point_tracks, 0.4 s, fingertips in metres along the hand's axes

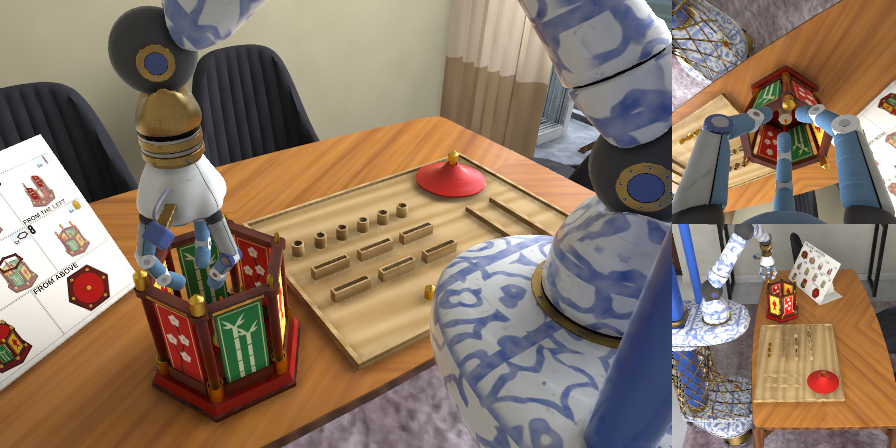R -160 54 602, 0 82 57, -88 -27 40, 31, tips 0 -24 146, 20 12 146, -20 12 146. Base. Camera 1366, -1 -82 -57
0: (178.9, 179.8, 0.533)
1: (214.3, 276.7, 0.592)
2: (180.2, 263.0, 0.612)
3 thumb: (0.000, -0.024, 0.146)
4 index: (0.020, 0.012, 0.146)
5 middle: (-0.020, 0.012, 0.146)
base: (0.000, 0.000, 0.000)

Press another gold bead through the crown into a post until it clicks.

0: (239.3, 155.0, 0.566)
1: (267.5, 249.1, 0.624)
2: (233.7, 237.2, 0.645)
3 thumb: (0.000, -0.024, 0.147)
4 index: (0.020, 0.012, 0.147)
